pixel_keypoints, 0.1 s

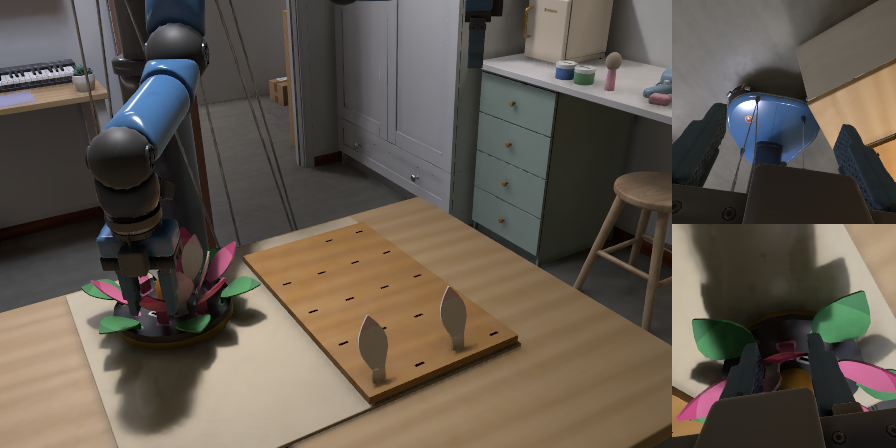R -252 109 905, 3 84 53, -100 3 1, 40. L 279 -337 1309, 3 89 45, -19 45 -87, 94. Base. Camera 581, -3 -89 -45

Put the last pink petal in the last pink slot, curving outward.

R302510500339617500299618500 L641155500 B500500500
